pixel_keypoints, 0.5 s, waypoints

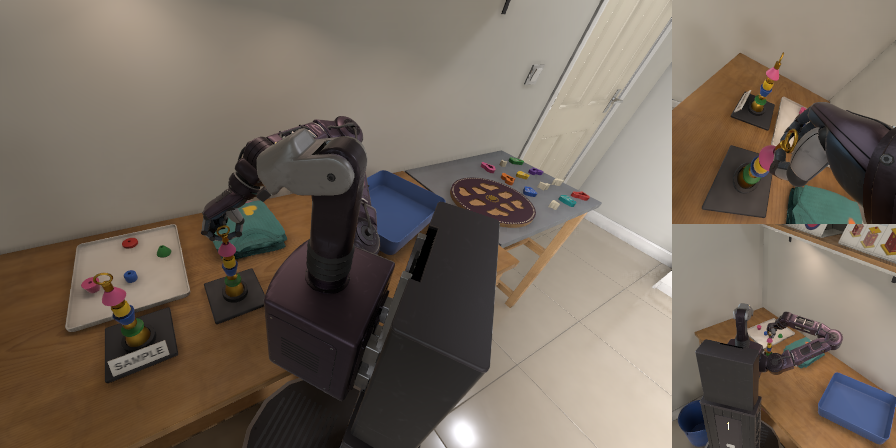R -242 35 648, -5 88 48, -96 9 -26, 4, tips 15 26 90, 15 47 92, 6 38 53, -9 35 47, -18 35 43. Base. Camera 656, 10 -77 -63

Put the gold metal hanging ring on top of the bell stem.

R381450507393526505384527508t500504498i501494497m500500500r500500500l500500500 B500500500
